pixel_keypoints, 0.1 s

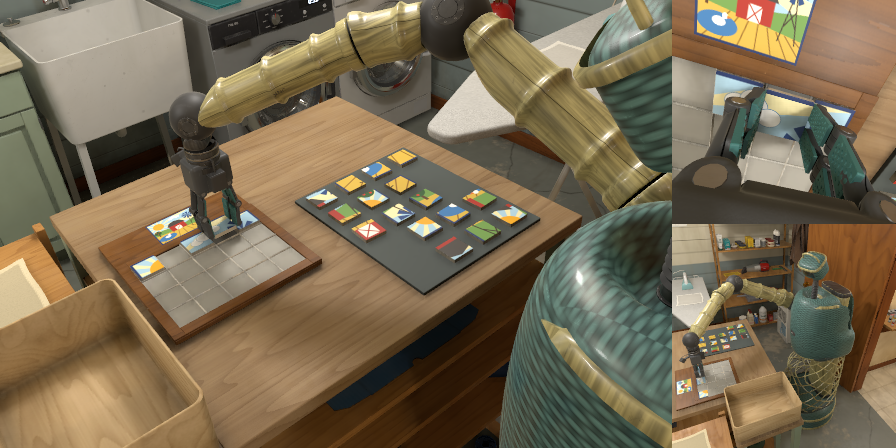R -235 -8 1297, 8 80 60, 79 -42 45, 50. Base. Camera 794, -8 -80 -59

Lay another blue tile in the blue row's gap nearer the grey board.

R371421502369506503396486501 B500500500
